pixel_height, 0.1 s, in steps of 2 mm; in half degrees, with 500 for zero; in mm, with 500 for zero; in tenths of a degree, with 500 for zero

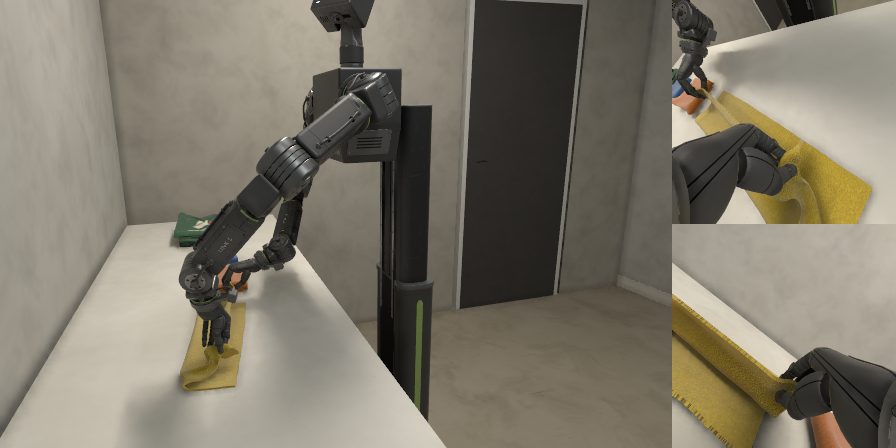R -324 526 1309, -41 89 -21, -86 -45 -22, 0, tips 13 42 101, 18 50 106, 3 46 105, -10 42 103, -23 44 92. L -273 521 948, -6 95 -31, -17 -32 -93, 0, tips 19 -41 101, 17 -53 106, 3 -46 104, -11 -42 102, -23 -44 91. Base. Camera 1372, 0 24 97, 100 2 0

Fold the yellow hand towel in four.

R231294417500500500500t506529479i497476488m501490495r500500500 L218354419498502500500t500471479i499526488m501508496r500500500l500500500
